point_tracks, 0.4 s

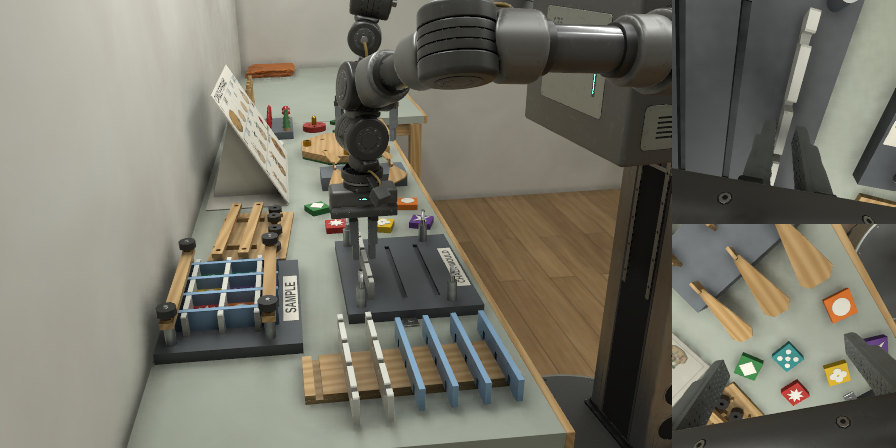R 68 -202 1452, 4 92 39, 94 10 -33, 110. L 48 48 1132, 4 92 39, -100 6 -6, 17. Base. Camera 1304, -4 -92 -39
0: (364.5, 78.4, 1.405)
1: (338.1, 130.9, 1.473)
2: (393.7, 134.2, 1.430)
10: (361.4, 185.4, 1.085)
11: (352.1, 251.1, 1.131)
12: (373.4, 249.7, 1.133)
base: (0.000, 0.000, 0.000)

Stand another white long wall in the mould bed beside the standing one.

0: (364.7, 78.3, 1.405)
1: (338.3, 130.8, 1.473)
2: (393.9, 134.2, 1.430)
10: (357.5, 168.6, 1.003)
11: (347.8, 240.1, 1.049)
12: (370.8, 238.5, 1.051)
base: (0.000, 0.000, 0.001)
